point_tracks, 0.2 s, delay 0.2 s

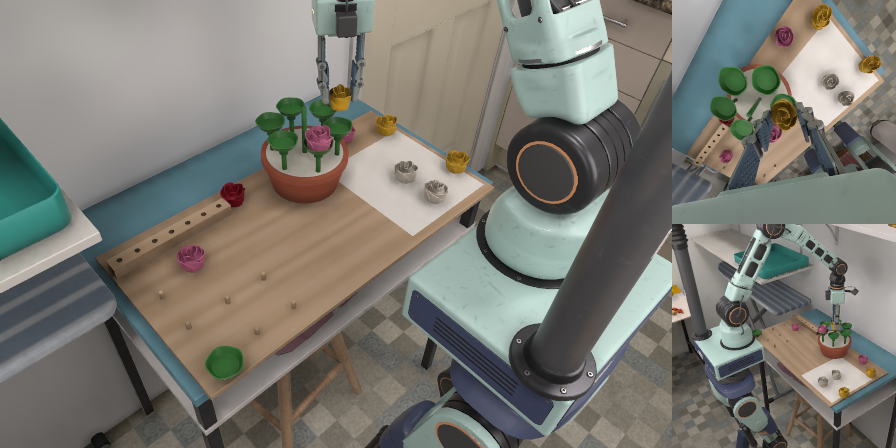R 7 -246 1038, -2 69 72, 99 -10 12, 40. Base. Camera 1586, 3 -70 -72
0: (340.8, 26.7, 0.952)
1: (322.6, 89.7, 1.035)
2: (355.1, 87.4, 1.042)
base: (0.000, 0.000, 0.000)

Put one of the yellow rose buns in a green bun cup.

0: (340.3, 36.3, 0.960)
1: (322.7, 98.1, 1.042)
2: (354.1, 95.7, 1.050)
